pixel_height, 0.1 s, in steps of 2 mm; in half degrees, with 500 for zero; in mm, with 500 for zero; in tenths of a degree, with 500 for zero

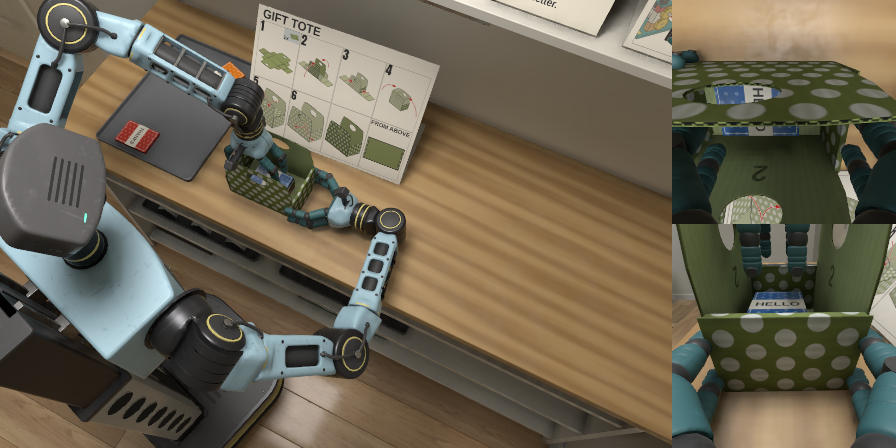R -61 1097 581, -88 17 44, 45 0 89, 103, tips 19 -58 132, 19 61 131, -19 60 132, -19 -58 132. L -163 1031 624, 0 100 0, -89 0 45, 100, tips 18 58 131, 19 -58 131, -19 -58 131, -19 58 131. Base. Camera 1929, 1 91 42, 100 -1 0

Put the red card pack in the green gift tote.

R303195416500500500485t500533502i500453501m499462502r499536501 L228148451500500501501t500500500i500500500m500500500r500501500 B500500500
